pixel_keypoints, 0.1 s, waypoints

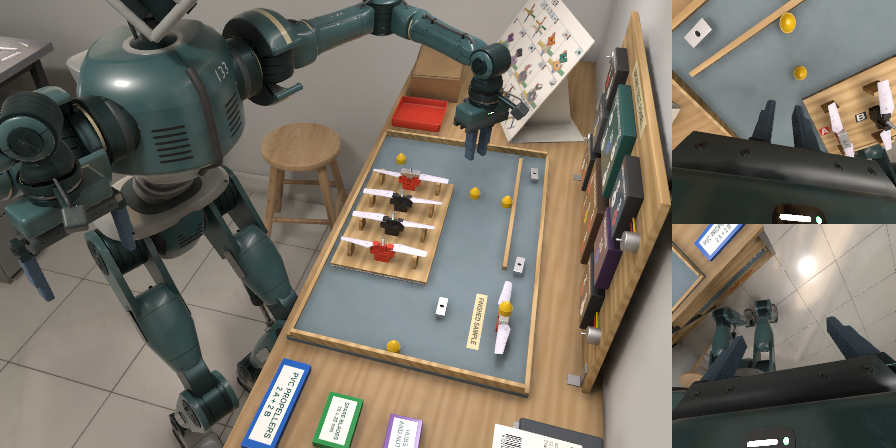R -326 53 771, 3 76 65, -66 50 -56, 110. L 306 -159 1284, 1 77 64, -86 34 -38, 24. Base. Camera 1589, -3 -76 -65

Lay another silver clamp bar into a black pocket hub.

R222450499295521499207600500 L689316513668389519687387506 B500500500
